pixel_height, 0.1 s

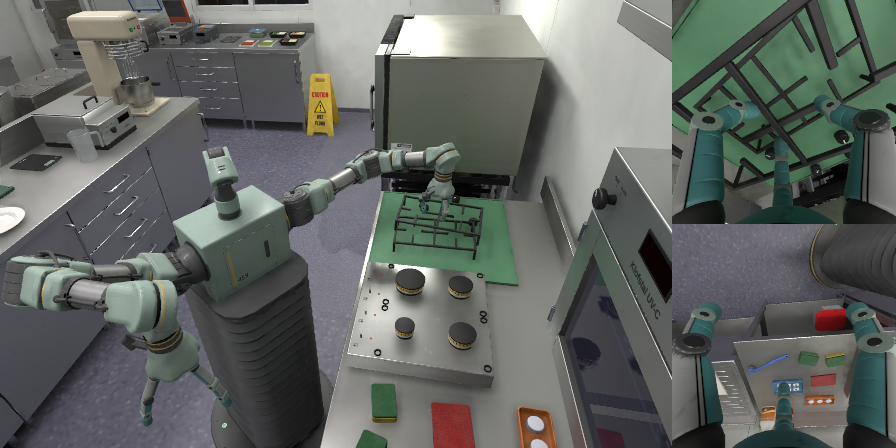R -318 727 460, 0 100 0, 73 0 68, 142, tips 0 -82 147, 71 41 147, -71 41 147. L 335 932 1294, -3 100 1, -94 -3 33, 60, tips 0 46 147, 30 -20 146, -26 -19 146. Base. Camera 1080, -3 60 80, 100 5 0

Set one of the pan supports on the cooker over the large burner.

R187389353500500500500 L437212164500525500485t500473494i499515497m507523493 B500500500
